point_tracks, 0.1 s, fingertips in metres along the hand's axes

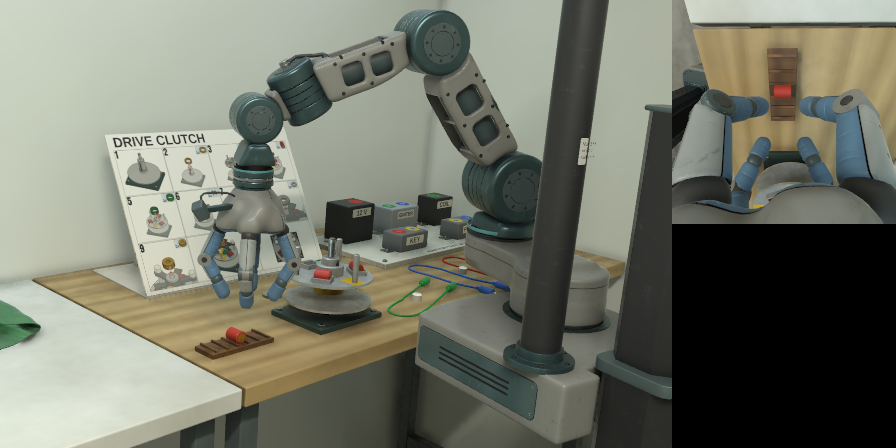R -133 99 1319, -6 97 23, -2 -24 97, 55, tips 0 -37 157, 37 0 157, 0 37 157, -37 0 157. Base. Camera 1315, 7 -97 -23
0: (250.9, 211.3, 1.290)
1: (245.7, 296.0, 1.282)
2: (249.7, 280.6, 1.355)
3 thumb: (0.000, -0.037, 0.157)
4 index: (0.037, 0.000, 0.157)
5 middle: (0.000, 0.037, 0.157)
6 ring: (-0.037, 0.000, 0.157)
base: (0.000, 0.000, 0.000)

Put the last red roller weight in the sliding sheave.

0: (251.4, 216.2, 1.291)
1: (245.5, 300.9, 1.282)
2: (249.5, 285.4, 1.356)
